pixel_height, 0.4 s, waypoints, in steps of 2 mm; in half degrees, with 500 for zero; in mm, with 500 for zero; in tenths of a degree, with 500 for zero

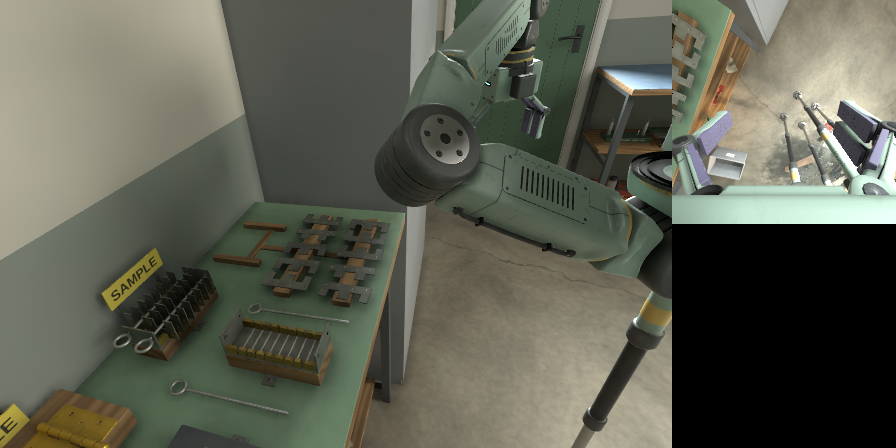R 298 270 679, 5 100 8, 97 -6 24, 120. Base. Camera 1356, -5 54 84, 100 9 0

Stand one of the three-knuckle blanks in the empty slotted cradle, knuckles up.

R455158533483514496500 B500500500
